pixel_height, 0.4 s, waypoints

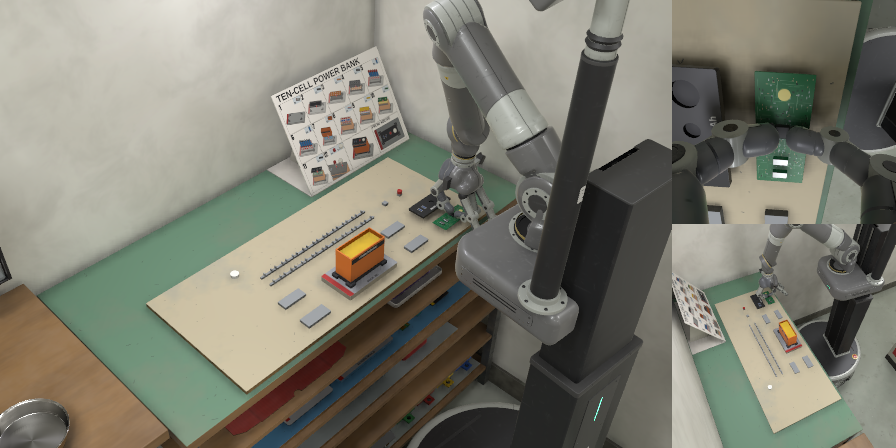R 310 1251 1569, -3 100 3, 71 4 -70, 5, tips 0 -16 158, 30 116 164, 0 12 160, -30 114 166. Base. Camera 1278, 0 63 77, 100 0 0

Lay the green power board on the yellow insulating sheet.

R449203075499500499495t500504497i500487509m500492496r500494505 B500500500
